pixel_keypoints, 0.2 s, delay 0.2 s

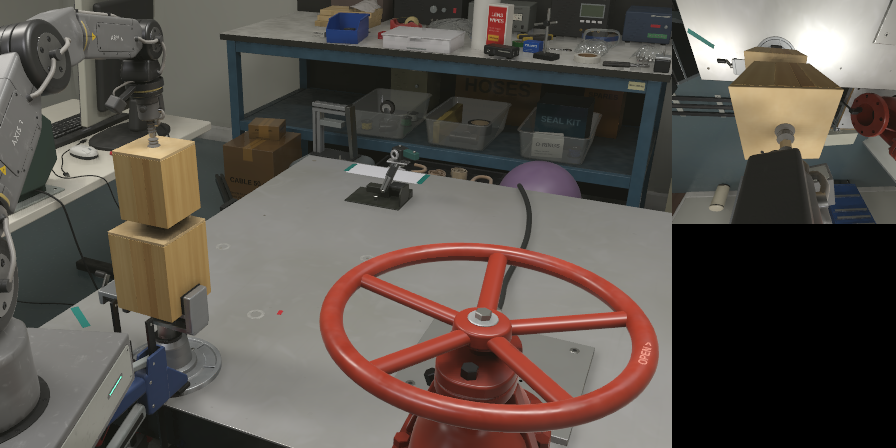R -344 -150 1405, 5 90 43, 99 2 -14, 0. Base. Camera 953, 0 -91 -41

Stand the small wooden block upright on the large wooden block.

R303296506308387506318387506 B500500500
